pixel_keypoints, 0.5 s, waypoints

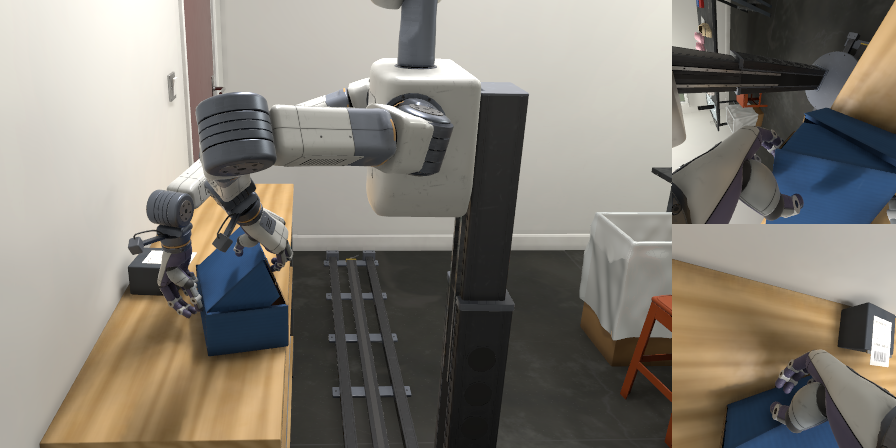R -298 175 1394, 54 83 10, -66 35 67, 20, tips 16 30 124, 24 64 125, 6 65 125, -10 40 66, -22 39 59. L -160 69 1366, -33 47 82, -93 -32 -19, 60, tips 15 -10 124, 24 -85 125, 6 -83 126, -10 -40 66, -21 -39 59. Base. Camera 730, 1 -94 -35

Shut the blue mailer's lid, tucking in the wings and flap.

R325552500363619499352628501t497496500i500500500m500499499r500500500l500499500 L443549511414558519443587513t500500500i500503500m500499500r500500500l499500501 B500500500
